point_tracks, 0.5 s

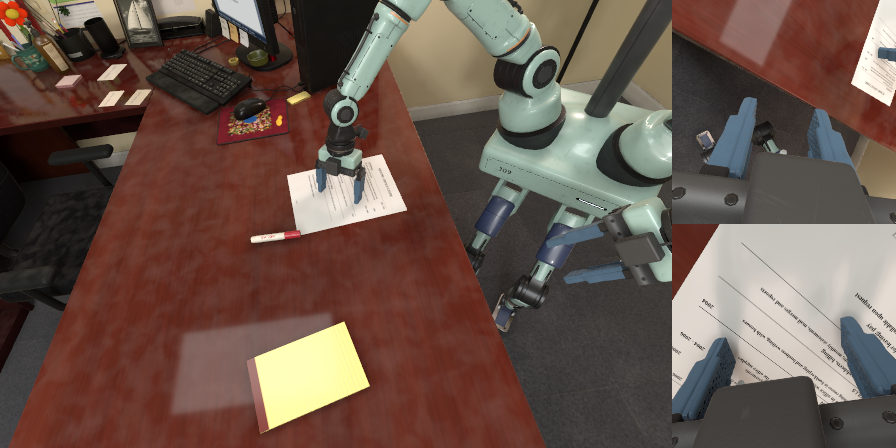R 10 -84 859, 0 74 68, -88 -32 34, 94. L 347 51 496, -47 31 83, -38 -91 13, 47. Camera 654, -10 -59 -80
0: (339.3, 149.7, 0.778)
1: (358.8, 197.0, 0.840)
2: (319.8, 184.6, 0.879)
10: (670.9, 234.7, 0.396)
11: (555.8, 236.8, 0.500)
12: (577.0, 278.2, 0.492)

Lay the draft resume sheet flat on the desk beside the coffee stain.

0: (356.6, 153.8, 0.770)
1: (373.0, 202.6, 0.829)
2: (334.8, 187.3, 0.873)
10: (671.0, 234.6, 0.396)
11: (555.9, 236.7, 0.500)
12: (577.0, 278.1, 0.491)
